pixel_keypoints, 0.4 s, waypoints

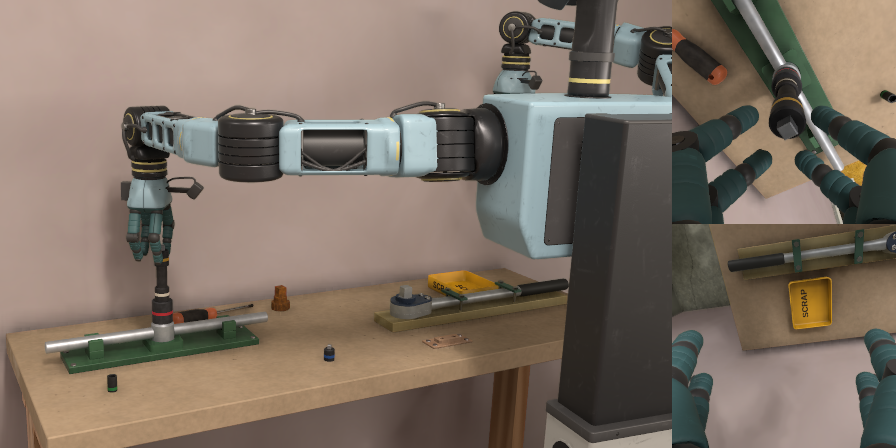R 377 -197 1794, -3 97 22, -93 5 -36, 112, tips 19 -66 131, 19 66 131, -19 66 131, -19 -66 131. L -322 49 1451, -3 97 24, -6 24 -97, 36, tips 19 27 131, 19 -26 131, -19 -17 129, -19 16 129. Base. Camera 568, 3 -97 -23

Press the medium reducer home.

R676279500698362500646363500r500500500 L319456502316564501325549504t500501500i500498500m500489502r500511502 B500500500
